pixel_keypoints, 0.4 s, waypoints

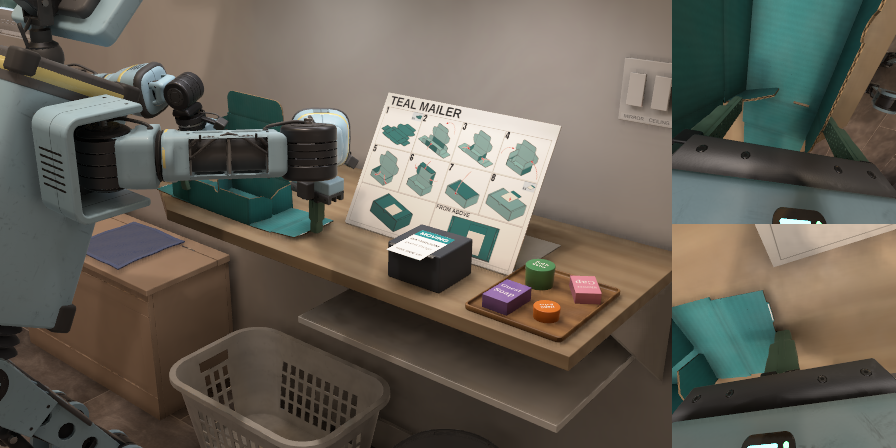R -42 5 1864, -2 91 42, 73 31 -62, 0. L -309 -119 2062, 16 86 48, -67 45 -59, 110. Base. Camera 738, -2 -92 -38

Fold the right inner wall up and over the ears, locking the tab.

R491418488474483498481491499 L360365506347451503389423505 B500500500
